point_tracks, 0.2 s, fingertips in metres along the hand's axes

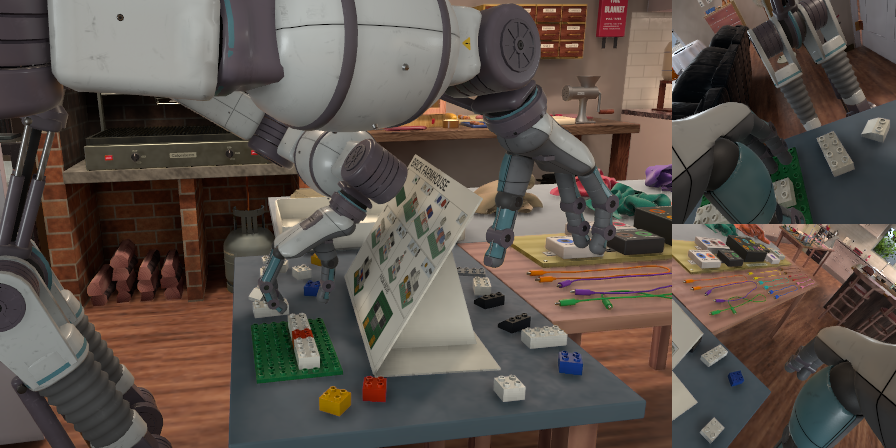R 249 25 713, 2 96 26, 91 -13 39, 119, tips 21 -14 152, 30 130 154, 6 130 155. L -60 125 1028, -2 93 37, 95 -10 31, 56, tips 21 -20 153, 34 -96 155, 9 -96 155. Base. Camera 1224, -2 -97 -26
0: (549.5, 143.4, 0.681)
1: (495.6, 252.0, 0.685)
2: (585.6, 235.6, 0.740)
3 thumb: (0.021, -0.014, 0.152)
4 index: (0.030, 0.130, 0.154)
5 middle: (0.006, 0.130, 0.155)
10: (300.5, 231.0, 0.984)
11: (321.2, 292.0, 1.040)
12: (278.9, 298.0, 1.017)
13 thumb: (0.021, -0.020, 0.153)
14 index: (0.034, -0.096, 0.155)
15 middle: (0.009, -0.096, 0.155)
base: (0.000, 0.000, 0.000)

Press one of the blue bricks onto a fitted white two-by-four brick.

0: (548.9, 143.1, 0.683)
1: (495.1, 251.4, 0.687)
2: (584.9, 235.3, 0.741)
10: (305.0, 222.3, 1.028)
11: (321.6, 280.7, 1.089)
12: (285.1, 289.8, 1.048)
14 index: (0.034, -0.096, 0.154)
15 middle: (0.009, -0.097, 0.155)
